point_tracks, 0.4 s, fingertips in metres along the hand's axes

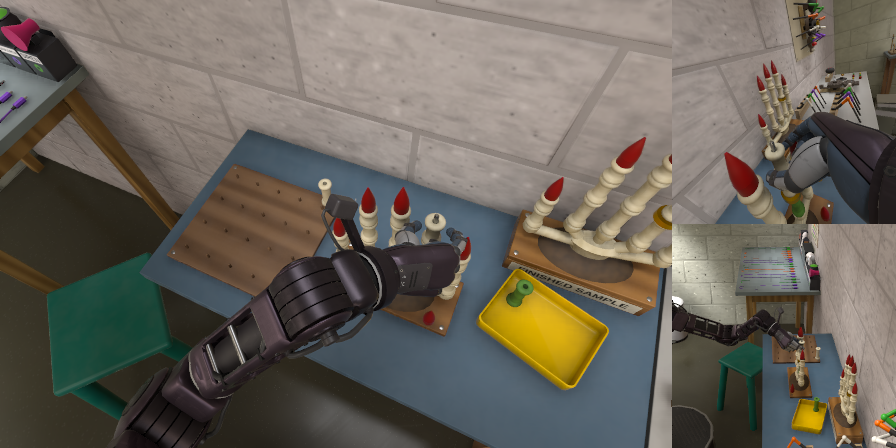R 121 8 503, 28 -39 88, 95 21 -21, 18, tips 12 18 104, 13 60 105, 5 37 62, -8 33 56, -18 32 50. Base. Camera 672, -8 -51 -86
0: (424.0, 279.8, 0.398)
1: (417.4, 226.6, 0.507)
2: (448.3, 233.0, 0.499)
3 thumb: (0.012, 0.018, 0.104)
4 index: (0.013, 0.060, 0.105)
5 middle: (0.005, 0.037, 0.062)
6 ring: (-0.008, 0.033, 0.056)
7 little: (-0.018, 0.032, 0.050)
base: (0.000, 0.000, 0.000)

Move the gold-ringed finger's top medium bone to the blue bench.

0: (424.0, 280.3, 0.399)
1: (420.5, 227.5, 0.507)
2: (445.2, 232.7, 0.500)
3 thumb: (0.013, 0.023, 0.104)
4 index: (0.013, 0.055, 0.105)
6 ring: (-0.008, 0.034, 0.055)
7 little: (-0.017, 0.033, 0.049)
